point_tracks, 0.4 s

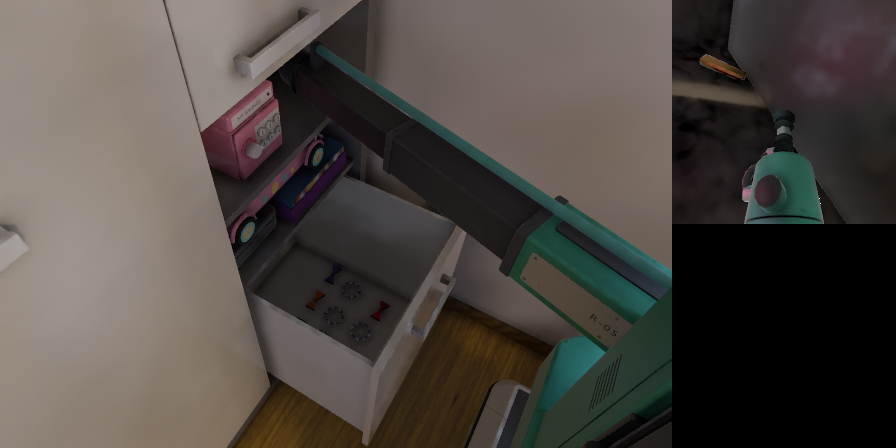R -301 -280 954, -95 30 2, -30 -95 -6, 40. Camera 612, 0 -63 -77
0: (239.8, 62.1, 0.951)
1: (186.7, 95.4, 0.956)
2: (177.1, 65.8, 0.952)

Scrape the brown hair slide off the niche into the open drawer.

0: (218.5, 65.4, 0.941)
1: (173.9, 110.9, 0.942)
2: (155.8, 83.1, 0.928)
